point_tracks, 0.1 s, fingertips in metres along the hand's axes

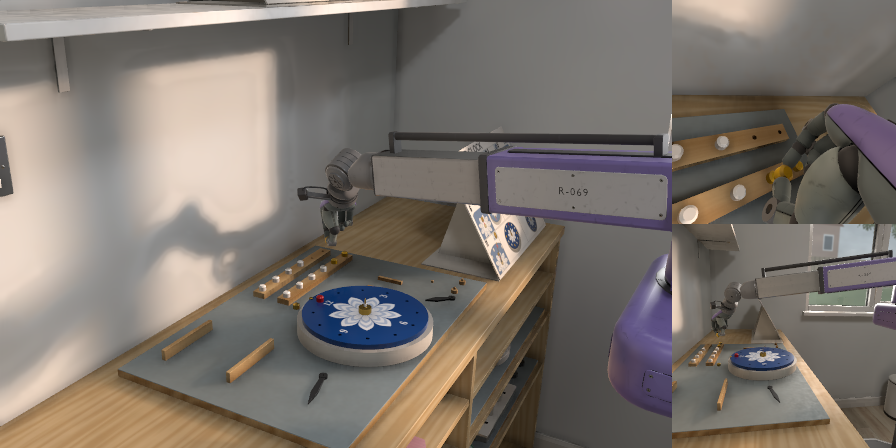R -14 43 1524, -2 94 34, -15 -34 93, 0, tips 18 34 104, 18 61 105, 7 34 82, -9 30 73, -18 32 66. Base. Camera 650, 1 -94 -34
0: (329.4, 190.8, 1.483)
1: (329.4, 244.1, 1.515)
2: (328.1, 240.7, 1.533)
3 thumb: (0.018, 0.034, 0.104)
4 index: (0.018, 0.061, 0.105)
5 middle: (0.007, 0.034, 0.082)
6 ring: (-0.009, 0.030, 0.073)
7 little: (-0.018, 0.032, 0.066)
base: (0.000, 0.000, 0.000)

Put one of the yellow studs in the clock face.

0: (343.7, 195.1, 1.435)
1: (343.2, 250.1, 1.466)
2: (342.7, 246.7, 1.485)
3 thumb: (0.018, 0.035, 0.103)
4 index: (0.018, 0.060, 0.104)
6 ring: (-0.009, 0.030, 0.072)
7 little: (-0.017, 0.032, 0.066)
